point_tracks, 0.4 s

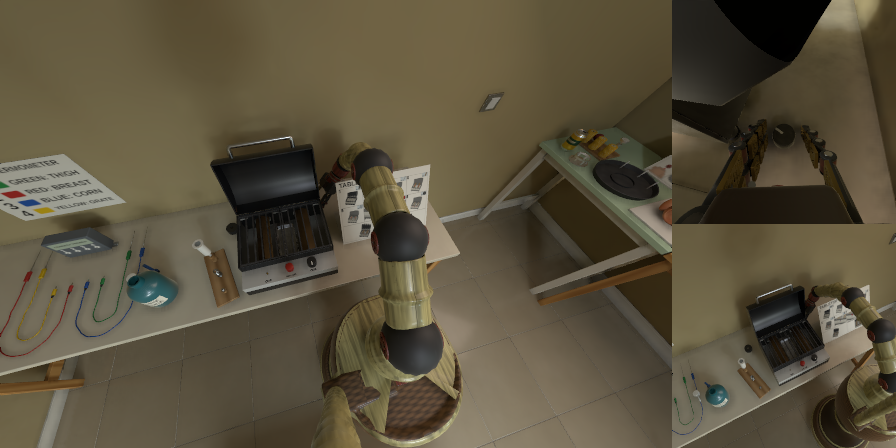R -116 -93 1129, -58 66 47, -47 -75 46, 54. Base. Camera 942, 0 -53 -85
0: (325.4, 187.0, 1.073)
1: (315.2, 209.8, 1.112)
2: (308.9, 199.4, 1.146)
base: (0.000, 0.000, 0.000)

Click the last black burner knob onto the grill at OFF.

0: (325.5, 187.0, 1.073)
1: (313.4, 206.8, 1.123)
2: (310.8, 202.3, 1.137)
